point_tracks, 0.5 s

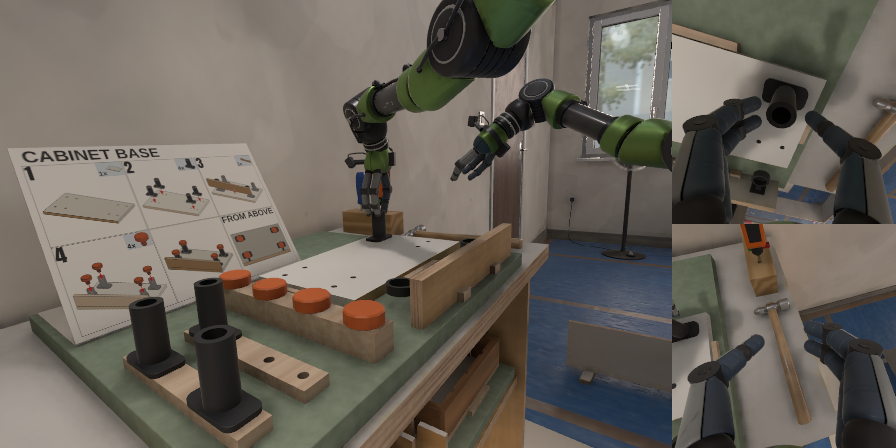R 332 -131 976, -35 61 71, 78 -22 58, 43, tips 0 -31 145, 12 30 146, -12 30 146. L 105 -38 909, 2 99 12, 50 -12 86, 48, tips 0 32 145, 12 -33 147, -12 -33 147. Base. Camera 1077, -6 -98 -18
0: (491.8, 137.5, 0.891)
1: (454.6, 174.8, 0.958)
2: (468.9, 171.3, 0.994)
3: (0.000, -0.031, 0.145)
4: (0.012, 0.030, 0.146)
5: (-0.012, 0.030, 0.146)
10: (377.4, 157.4, 0.895)
11: (383.3, 206.2, 0.938)
12: (372.2, 208.6, 0.880)
13: (0.000, 0.032, 0.145)
14: (0.012, -0.033, 0.147)
15: (-0.012, -0.033, 0.147)
base: (0.000, 0.000, 0.000)

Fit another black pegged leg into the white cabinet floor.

0: (491.8, 137.5, 0.891)
1: (454.6, 174.8, 0.957)
2: (469.0, 171.3, 0.994)
10: (368.7, 143.4, 0.788)
11: (366.5, 193.5, 0.864)
12: (358.9, 202.1, 0.800)
13: (0.000, 0.035, 0.146)
14: (0.012, -0.035, 0.147)
15: (-0.012, -0.034, 0.147)
